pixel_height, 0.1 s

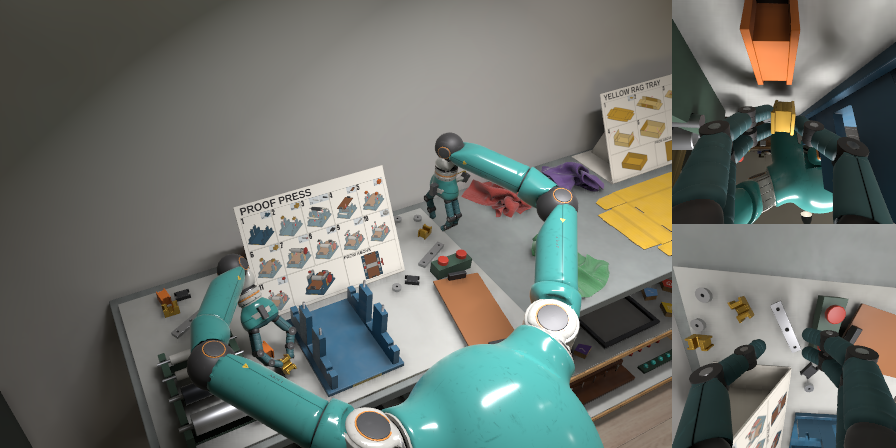R 284 1046 1322, 0 100 0, 56 0 -83, 40, tips 0 -29 146, 12 28 147, -12 28 147. L -126 1121 903, 49 70 -52, 76 -5 65, 19, tips 0 17 144, 12 -19 146, -12 -19 146. Base. Camera 1177, 0 63 78, 100 0 0

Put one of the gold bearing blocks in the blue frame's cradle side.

R439218131500500500499t500500500i500500500m500500500 L283358052485497492485t500482492i500515495m500515495 B500500500
